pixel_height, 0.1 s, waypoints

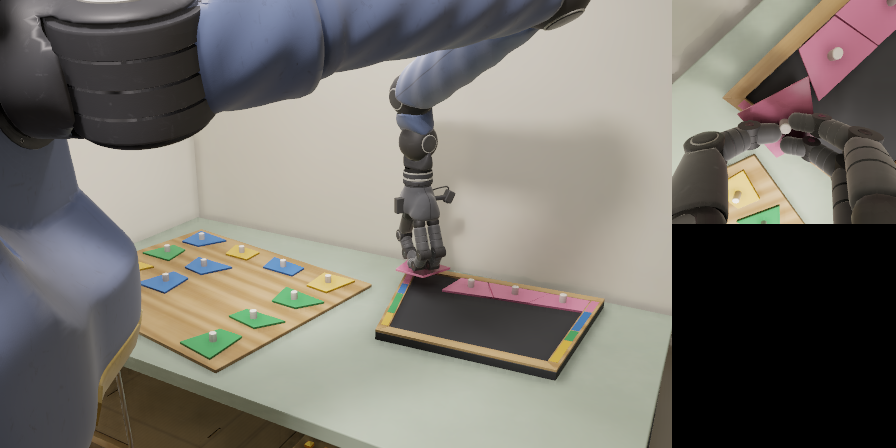R 168 542 1278, 3 100 -3, 34 -4 -94, 2, tips 0 -14 158, 15 14 161, -15 6 158. Base. Camera 600, 0 33 94, 100 0 0

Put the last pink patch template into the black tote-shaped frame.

R428267052499479500498t500505497i500492497m500501500 B500500500
